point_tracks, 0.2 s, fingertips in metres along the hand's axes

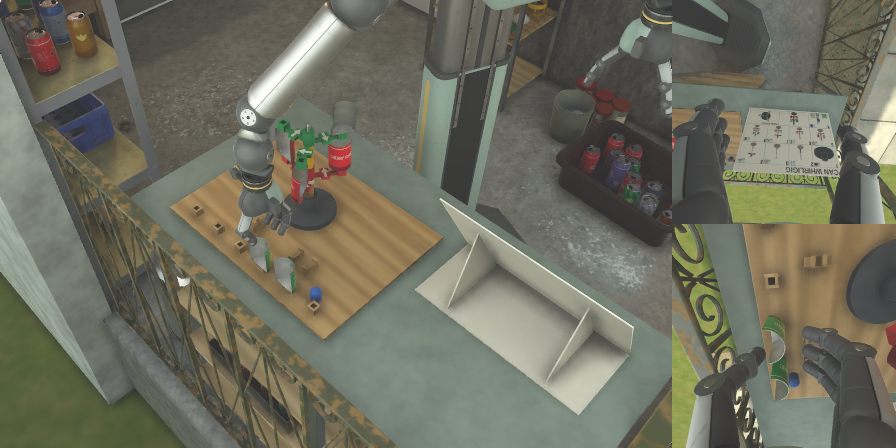R -156 16 1472, 0 66 75, 71 -53 47, 42, tips 0 -31 145, 23 29 146, 0 29 147, -23 29 146. L 550 -249 1275, 0 67 75, 70 53 -48, 126, tips 0 76 145, 23 -74 147, 0 -74 147, -23 -74 147. Camera 1232, 0 -67 -75
0: (258.0, 191.4, 1.382)
1: (251.8, 238.0, 1.457)
2: (273.5, 222.6, 1.486)
3 thumb: (0.000, -0.031, 0.145)
4 index: (0.023, 0.029, 0.146)
5 middle: (0.000, 0.029, 0.147)
6 ring: (-0.023, 0.029, 0.146)
10: (651.3, 33.8, 1.185)
11: (665.6, 107.5, 1.240)
12: (594.7, 73.2, 1.309)
13 thumb: (0.000, 0.076, 0.145)
14 index: (0.023, -0.074, 0.147)
15 middle: (0.000, -0.074, 0.147)
16 ring: (-0.023, -0.074, 0.147)

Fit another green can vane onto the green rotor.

0: (259.7, 196.2, 1.392)
1: (255.0, 241.1, 1.469)
2: (273.4, 227.9, 1.494)
3 thumb: (0.000, -0.026, 0.145)
4 index: (0.023, 0.024, 0.146)
5 middle: (0.000, 0.024, 0.147)
6 ring: (-0.023, 0.025, 0.146)
10: (651.4, 33.9, 1.185)
11: (665.7, 107.5, 1.240)
12: (594.8, 73.2, 1.309)
